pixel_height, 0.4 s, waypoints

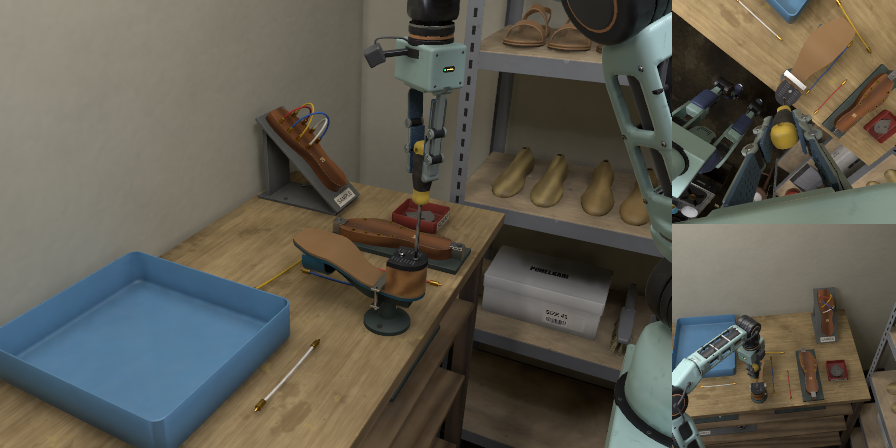R 133 345 892, 0 100 0, -44 0 90, 30. Base. Camera 657, 0 45 89, 100 0 0

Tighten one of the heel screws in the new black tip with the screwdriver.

R422160315500586500491
